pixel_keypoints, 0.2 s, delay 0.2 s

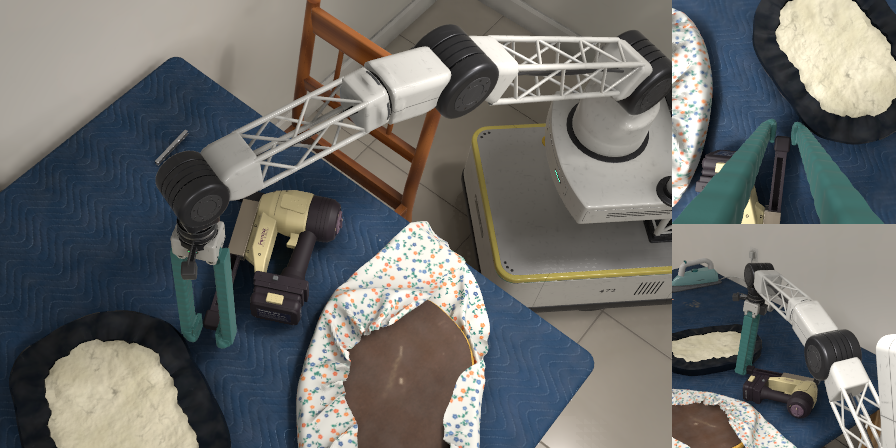R -243 202 1715, -5 63 78, -98 -19 10, 34. Camera 2419, 2 -51 -86

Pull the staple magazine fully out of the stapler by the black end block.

R369605500389663499355652499
